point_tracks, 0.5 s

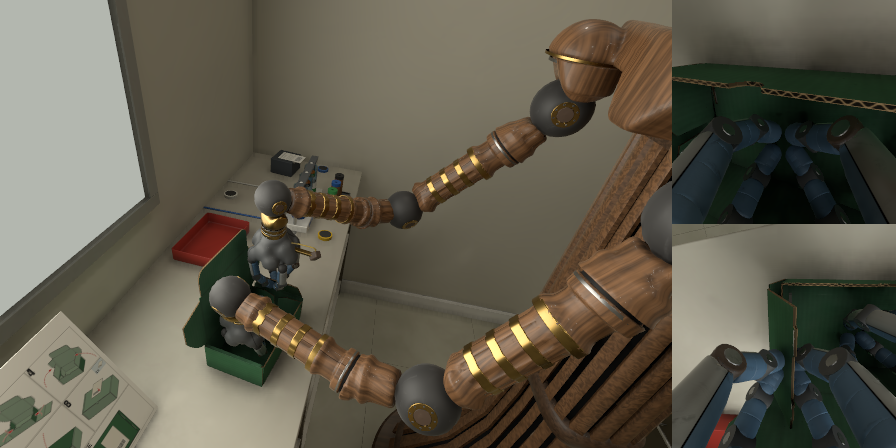R -164 154 1022, -9 75 66, -89 23 -38, 5, tips 0 -12 178, 13 1 179, 2 12 179, -11 -3 178. L -206 293 1000, 2 52 85, 42 77 -48, 14, tips 0 16 177, 18 0 179, 0 -18 179, -18 -1 178. Base. Camera 846, 12 -82 -56
0: (273.6, 248.6, 0.943)
1: (278.8, 278.4, 1.027)
2: (270.2, 281.0, 1.018)
3: (0.000, -0.012, 0.178)
4: (0.013, 0.001, 0.179)
5: (0.002, 0.012, 0.179)
6: (-0.011, -0.003, 0.178)
10: (247.3, 319.8, 0.898)
11: (259.3, 339.5, 0.992)
12: (255.3, 327.8, 1.008)
13: (0.000, 0.016, 0.177)
14: (0.018, 0.000, 0.179)
15: (0.000, -0.018, 0.179)
16: (-0.018, -0.001, 0.178)
base: (0.000, 0.000, 0.000)

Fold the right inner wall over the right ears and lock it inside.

0: (271.8, 251.7, 0.942)
1: (277.1, 281.3, 1.025)
2: (270.1, 283.5, 1.018)
3: (0.000, -0.002, 0.172)
4: (-0.006, -0.003, 0.168)
5: (-0.002, -0.005, 0.168)
6: (0.004, 0.002, 0.169)
10: (248.7, 325.1, 0.909)
11: (262.7, 348.7, 0.997)
12: (255.3, 328.1, 1.026)
13: (0.000, 0.042, 0.188)
16: (-0.053, 0.008, 0.189)
base: (0.000, 0.000, -0.001)
